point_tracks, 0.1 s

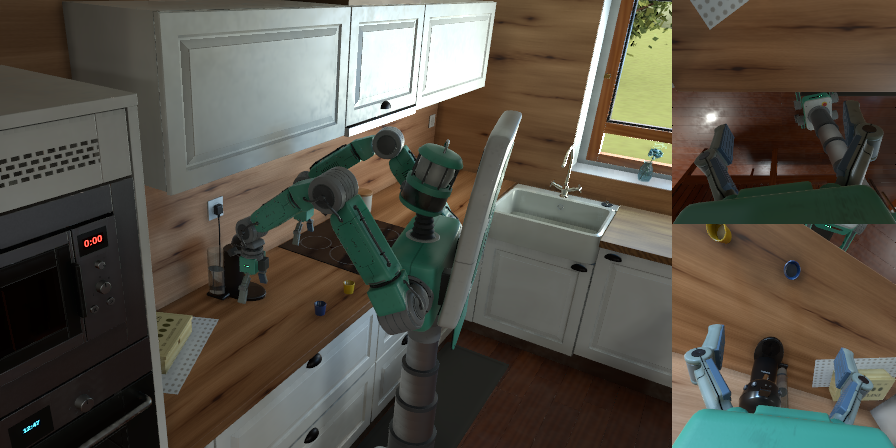R -122 52 2164, -4 92 39, -36 35 -86, 116. L -254 211 1779, -4 92 39, 36 -35 86, 116. Base. Camera 1211, 4 -92 -39
0: (303.0, 207.1, 2.116)
1: (309.5, 230.3, 2.222)
2: (294.6, 244.0, 2.105)
10: (251.7, 256.7, 1.732)
11: (262.5, 281.9, 1.838)
12: (241.2, 302.2, 1.720)
base: (0.000, 0.000, 0.000)

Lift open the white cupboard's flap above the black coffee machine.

0: (304.7, 208.2, 2.120)
1: (311.4, 231.4, 2.226)
2: (294.6, 244.6, 2.111)
10: (252.1, 255.8, 1.726)
11: (257.9, 282.4, 1.820)
12: (242.3, 297.1, 1.738)
